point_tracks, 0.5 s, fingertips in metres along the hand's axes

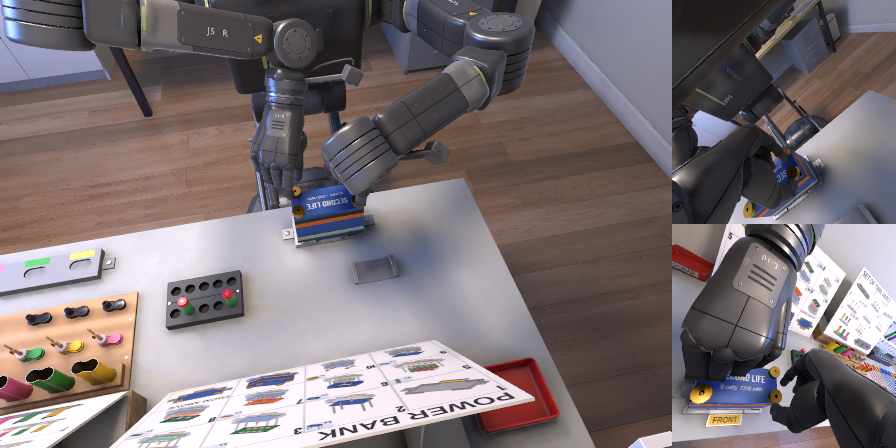R -73 -69 726, 4 58 81, -24 80 -56, 15, tips 15 26 124, 15 68 126, 6 43 74, -10 41 66, -21 39 59. L 37 -54 712, 2 58 82, 10 81 -58, 15, tips 15 -26 124, 15 -68 125, 7 -43 74, -10 -40 66, -21 -39 60. Base. Camera 669, -3 -58 -82
0: (283.2, 130.2, 0.629)
1: (296.1, 175.6, 0.736)
2: (290.0, 190.7, 0.716)
3 thumb: (0.015, 0.026, 0.124)
4 index: (0.015, 0.068, 0.126)
5 middle: (0.006, 0.043, 0.074)
6 ring: (-0.010, 0.041, 0.066)
7 little: (-0.021, 0.039, 0.059)
10: (358.6, 138.9, 0.614)
11: (358.3, 199.2, 0.702)
12: (355.8, 183.5, 0.722)
13 thumb: (0.015, -0.026, 0.124)
14 index: (0.015, -0.068, 0.125)
15 middle: (0.007, -0.043, 0.074)
16 ring: (-0.010, -0.040, 0.066)
17 little: (-0.021, -0.039, 0.060)
base: (0.000, 0.000, 0.000)

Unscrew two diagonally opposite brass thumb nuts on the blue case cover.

0: (284.9, 138.0, 0.641)
1: (299.1, 182.1, 0.747)
2: (288.3, 195.5, 0.730)
5 middle: (0.006, 0.044, 0.074)
6 ring: (-0.010, 0.041, 0.065)
10: (358.0, 146.2, 0.626)
11: (355.5, 204.7, 0.714)
12: (358.3, 189.2, 0.734)
16 ring: (-0.010, -0.041, 0.065)
17 little: (-0.021, -0.039, 0.059)
